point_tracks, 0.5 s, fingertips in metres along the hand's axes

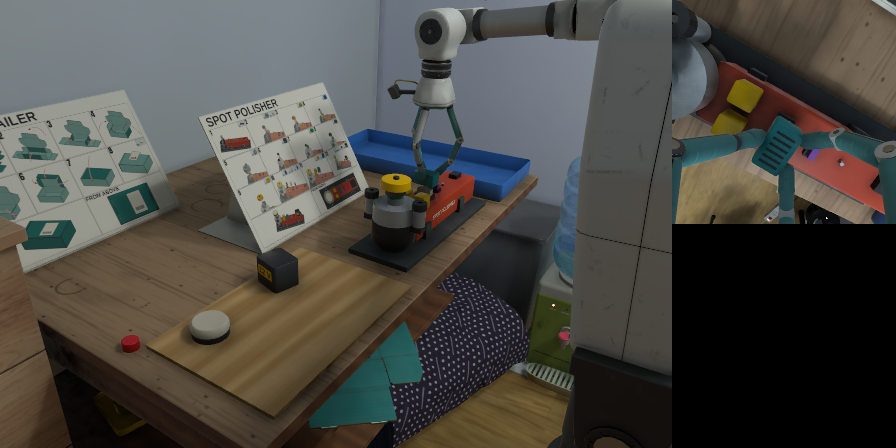R 199 -113 1189, 0 90 43, 59 -35 73, 32, tips 0 -25 199, 18 13 198, -15 12 197. Base. Camera 1297, 0 -90 -44
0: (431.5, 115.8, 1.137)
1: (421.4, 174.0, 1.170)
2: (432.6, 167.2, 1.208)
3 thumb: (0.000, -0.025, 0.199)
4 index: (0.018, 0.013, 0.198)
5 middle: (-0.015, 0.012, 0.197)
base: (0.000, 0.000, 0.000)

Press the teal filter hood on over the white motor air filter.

0: (431.5, 118.5, 1.139)
1: (422.9, 175.5, 1.177)
2: (430.7, 170.7, 1.204)
3 thumb: (0.000, -0.014, 0.196)
4 index: (0.010, 0.002, 0.195)
5 middle: (-0.012, 0.004, 0.196)
